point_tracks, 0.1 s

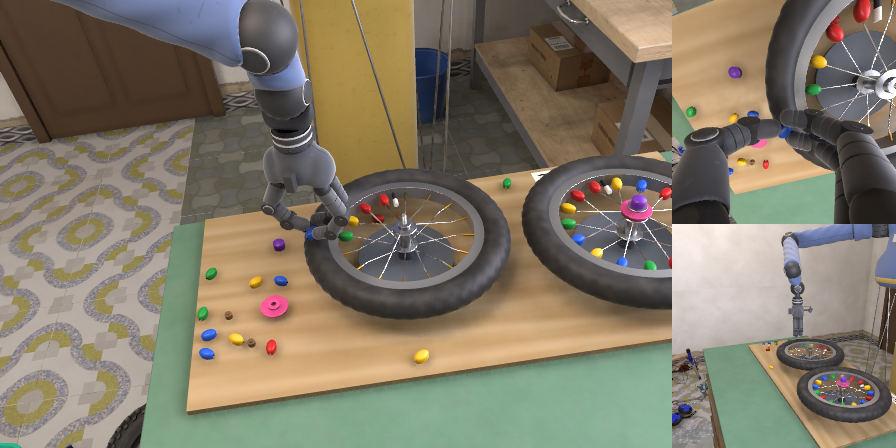R -40 9 990, 13 72 68, 96 8 -26, 3, tips 0 -15 159, 15 5 158, -15 15 161. Camera 789, -11 -73 -67
0: (299.3, 172.1, 0.908)
1: (304.9, 227.7, 0.993)
2: (317.8, 228.7, 0.987)
3: (0.000, -0.015, 0.159)
4: (0.015, 0.005, 0.158)
5: (-0.015, 0.015, 0.161)

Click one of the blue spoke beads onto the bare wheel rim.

0: (314.0, 175.1, 0.906)
1: (320.0, 229.7, 0.991)
2: (330.3, 232.8, 0.983)
3: (0.000, -0.011, 0.156)
5: (-0.015, 0.008, 0.158)
